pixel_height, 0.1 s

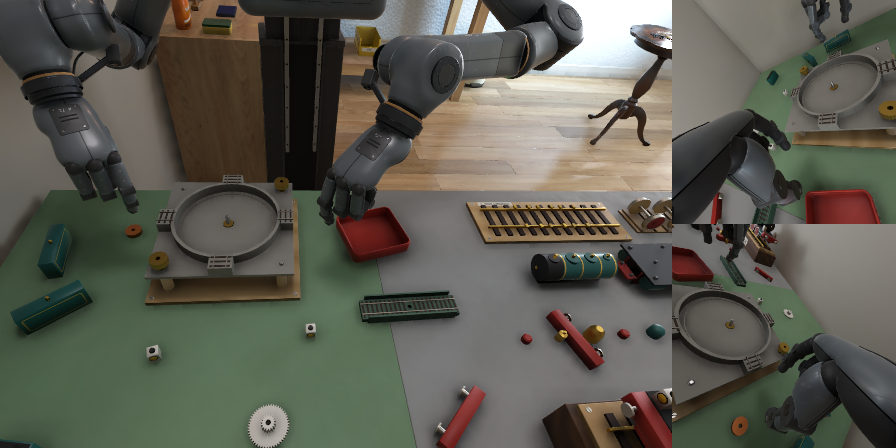R -293 393 425, 0 100 0, 60 0 -80, 30, tips 17 16 123, 27 82 125, 6 44 75, -13 40 66. L 54 392 418, 2 100 -1, 70 0 71, 25, tips 17 -20 124, 26 -79 125, 6 -44 75, -13 -40 67. Base. Camera 510, 6 71 70, 100 -9 0

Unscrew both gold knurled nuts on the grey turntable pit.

R120198120500468500492t500502500i499488500m500500500r500500500 L320189119501540500498t500502500i500503500m500500500r500500499 B500500500
